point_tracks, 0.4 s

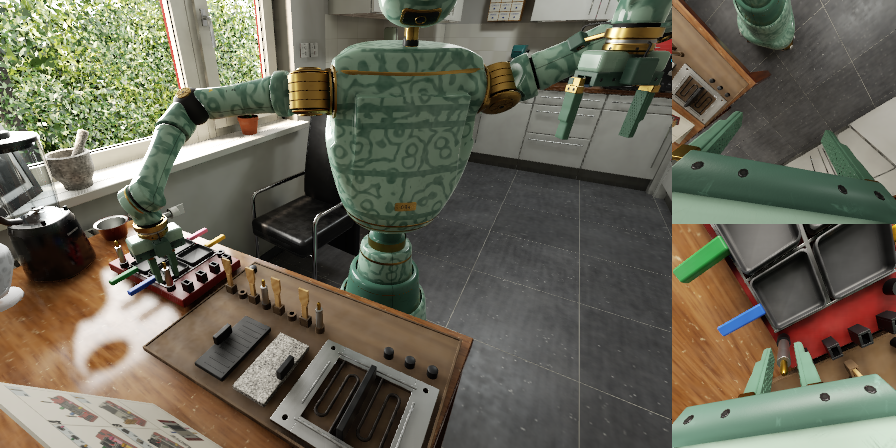R -422 125 829, 1 87 49, 70 -35 62, 29. L 445 -160 567, 0 87 49, 99 -5 10, 110. Base. Camera 595, 0 -87 -49
0: (152.8, 231.9, 0.770)
1: (155.9, 277.6, 0.814)
2: (175.8, 268.8, 0.844)
10: (625.2, 50.4, 0.509)
11: (629.8, 128.5, 0.574)
12: (559.8, 130.5, 0.561)
base: (0.000, 0.000, 0.000)

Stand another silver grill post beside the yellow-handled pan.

0: (150.3, 220.0, 0.753)
1: (153.7, 267.3, 0.797)
2: (174.1, 258.7, 0.827)
10: (625.2, 50.4, 0.509)
11: (629.7, 128.5, 0.574)
12: (559.8, 130.5, 0.561)
